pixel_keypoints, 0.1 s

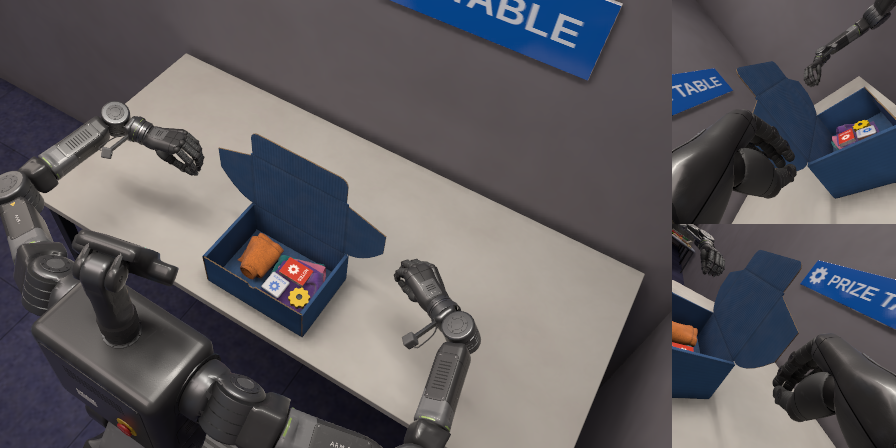R 149 130 1513, -30 2 95, -31 -95 -8, 0, tips 16 43 122, 21 54 124, 4 56 124, -13 57 122, -28 59 110. L -363 -135 1669, 54 65 53, -77 13 63, 2, tips 16 -40 123, 21 -57 125, 4 -56 125, -12 -57 122, -28 -59 109. Base. Camera 2297, 4 -59 -81

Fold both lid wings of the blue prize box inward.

R591578507567580505563565503t500494502i500502501m500500501r500500500l500500500 L326360509358411505361410508t499502501i500501500m500499500r500500500l500500500 B500500500
